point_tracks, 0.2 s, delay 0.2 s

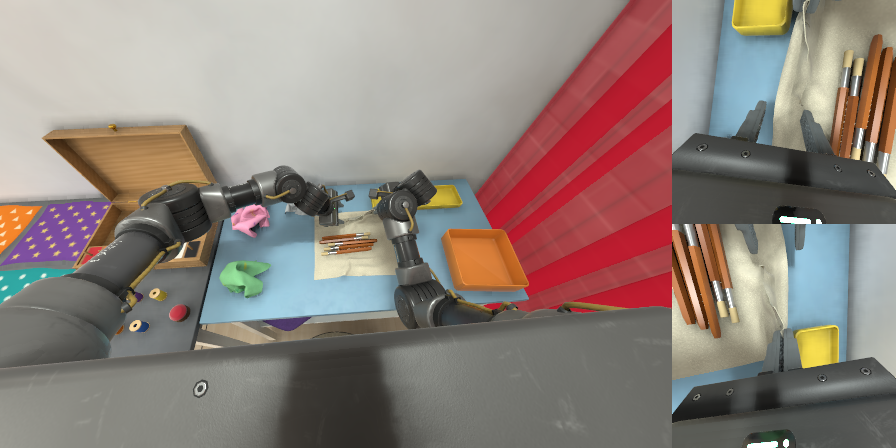R 142 -48 768, -32 20 93, -19 -97 15, 2. L 15 -36 786, 39 15 91, 2 99 -17, 49. Base. Head -5 57. Camera 688, 0 -54 -84
0: (396.4, 198.3, 0.657)
1: (377.1, 212.2, 0.766)
2: (375.7, 205.9, 0.770)
10: (324.4, 205.4, 0.677)
11: (339.5, 222.5, 0.781)
12: (339.0, 203.3, 0.792)
base: (0.000, 0.000, 0.000)
head: (-0.086, 0.995)

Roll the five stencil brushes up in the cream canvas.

0: (400.0, 194.9, 0.634)
1: (379.5, 209.8, 0.743)
2: (378.0, 203.1, 0.747)
10: (321.1, 213.1, 0.661)
11: (335.9, 227.2, 0.770)
12: (334.7, 207.4, 0.777)
head: (-0.083, 0.996)
